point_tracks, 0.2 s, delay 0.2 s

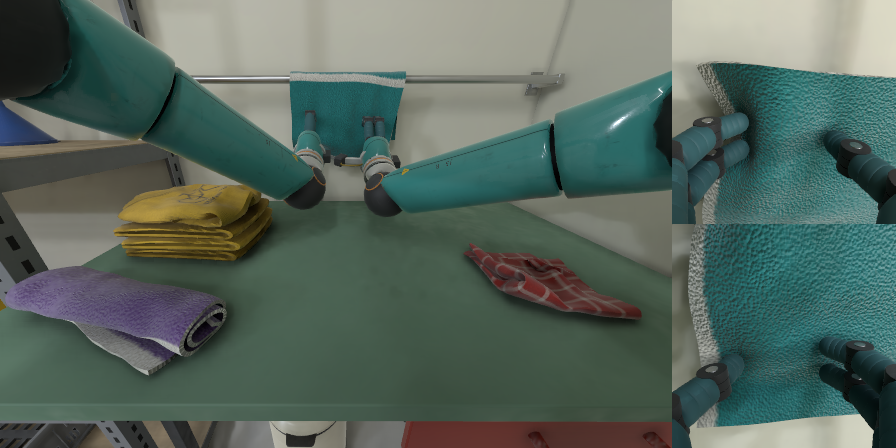R 78 -201 544, -1 -66 75, 0 -75 -66, 57, tips 0 -39 146, 12 34 147, -12 35 147. L -53 -210 543, 0 -65 76, -1 -76 -65, 56, tips 0 39 146, 12 -34 146, -12 -35 147. Base. Head 0 24. Camera 1073, 0 -91 -41
0: (375.0, 161.7, 0.454)
1: (366.3, 154.2, 0.569)
2: (369.5, 122.1, 0.519)
3: (0.000, -0.039, 0.146)
4: (0.012, 0.034, 0.147)
5: (-0.012, 0.035, 0.147)
10: (308.5, 156.1, 0.451)
11: (311.8, 117.9, 0.518)
12: (314.0, 150.4, 0.567)
13: (0.000, 0.039, 0.146)
14: (0.012, -0.034, 0.146)
15: (-0.012, -0.035, 0.147)
base: (0.000, 0.000, 0.000)
head: (-0.001, 0.418)

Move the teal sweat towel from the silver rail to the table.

0: (374.9, 159.0, 0.455)
1: (366.7, 147.3, 0.563)
2: (368.8, 125.5, 0.528)
3: (0.000, -0.027, 0.144)
4: (0.012, 0.021, 0.145)
5: (-0.012, 0.022, 0.145)
10: (308.7, 153.8, 0.453)
11: (312.4, 121.7, 0.528)
12: (313.9, 143.6, 0.561)
13: (0.000, 0.026, 0.144)
14: (0.012, -0.022, 0.146)
15: (-0.012, -0.021, 0.145)
